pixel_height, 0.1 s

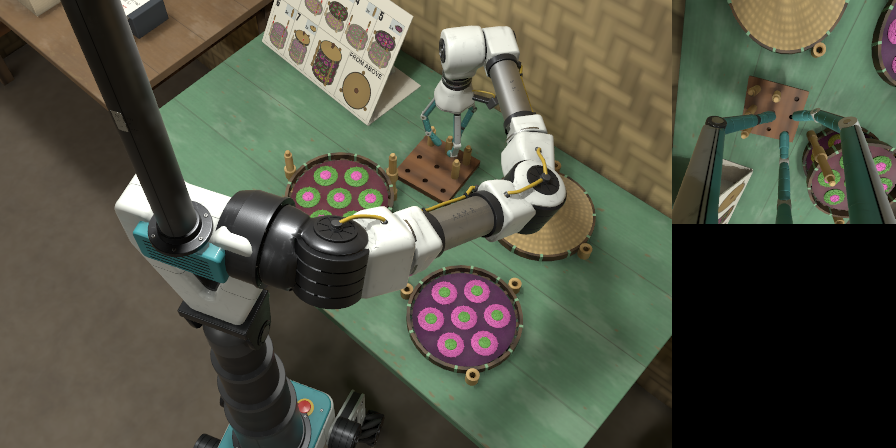R 183 1346 1064, -1 100 0, -79 -1 -61, 28, tips 0 -21 200, 18 10 199, -18 11 199. Base. Camera 1494, -4 84 54, 100 5 0

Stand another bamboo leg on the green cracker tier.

R457150114501500499499t500500500i499499500m500500500 B500500500
